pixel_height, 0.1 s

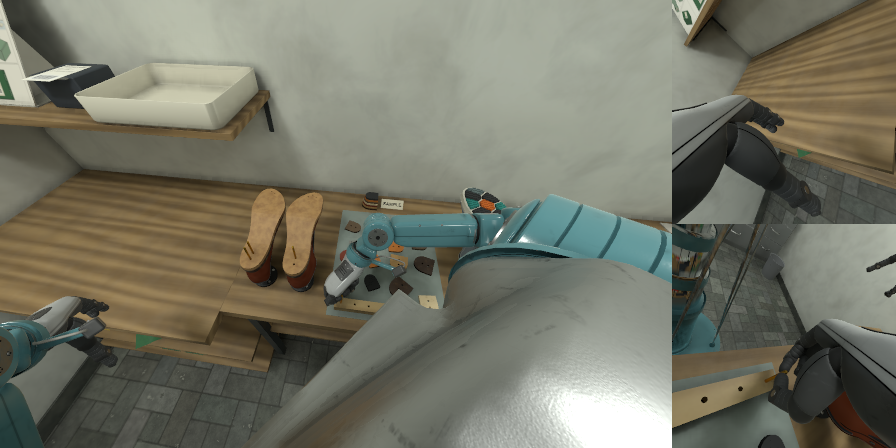R 12 577 240, 0 100 0, -84 0 -54, 0, tips 18 36 105, 19 53 107, 6 44 72. L -426 441 117, 0 100 0, 67 0 -74, 96, tips 15 12 123, 21 -106 124, 4 -106 125. Base. Head -42 49. Camera 628, 0 76 65, 100 0 0

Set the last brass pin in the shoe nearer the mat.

R339294065500500500500t501504499i500498499m500500497 E501500
